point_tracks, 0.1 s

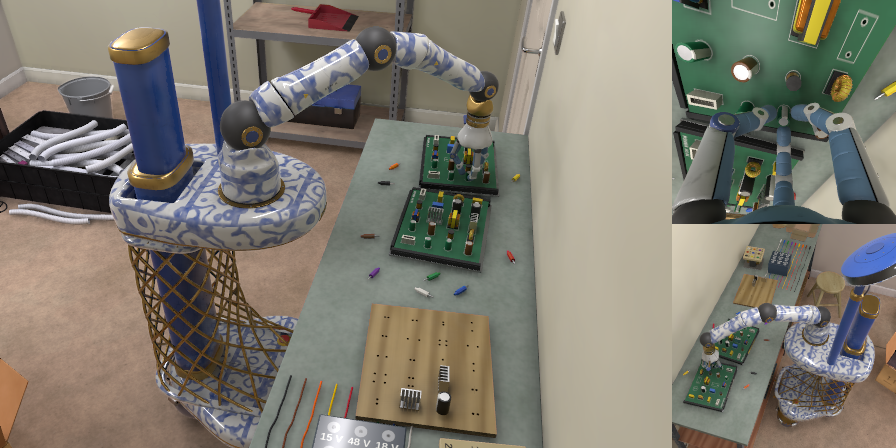R 368 -143 1657, -1 80 59, 90 27 -35, 21, tips 0 -18 146, 16 9 147, -16 9 147. Base. Camera 940, 0 -79 -61
0: (474.8, 132.1, 1.586)
1: (461.2, 169.2, 1.664)
2: (475.7, 172.8, 1.650)
3: (0.000, -0.018, 0.146)
4: (0.016, 0.009, 0.147)
5: (-0.016, 0.009, 0.147)
base: (0.000, 0.000, 0.000)

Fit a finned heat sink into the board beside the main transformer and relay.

0: (475.8, 127.2, 1.576)
1: (462.0, 164.9, 1.655)
2: (476.6, 168.4, 1.640)
